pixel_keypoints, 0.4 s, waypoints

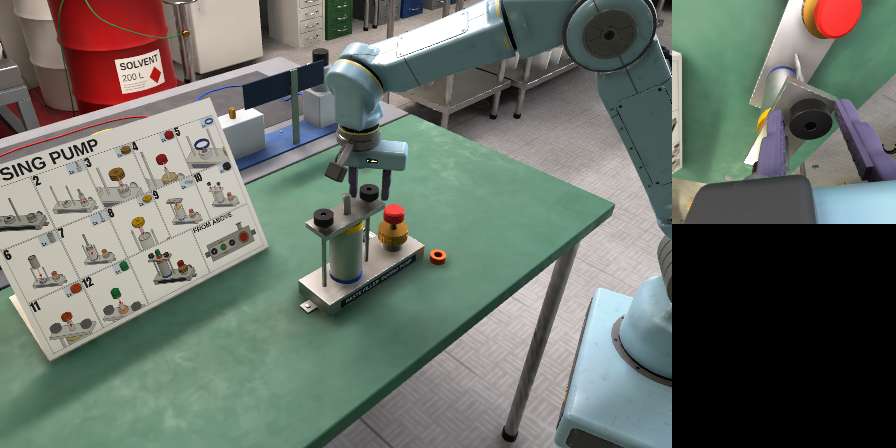R 35 -58 939, 0 80 59, 98 10 -14, 41. Base. Camera 693, 0 -80 -59

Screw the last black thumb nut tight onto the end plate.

R526356485510465463536445508 B500500500
